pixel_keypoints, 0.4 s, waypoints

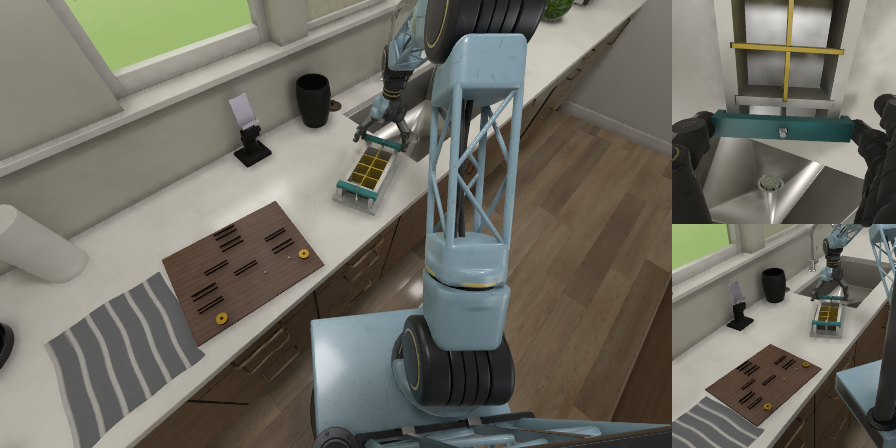R 174 -306 1013, 0 55 84, -91 -36 23, 132, tips 0 -79 177, 30 96 176, 0 76 179, -30 106 171. Camera 1676, 0 -56 -83

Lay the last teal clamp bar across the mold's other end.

R550335510564386511529370507t500534502i500500500m500447498r500500500
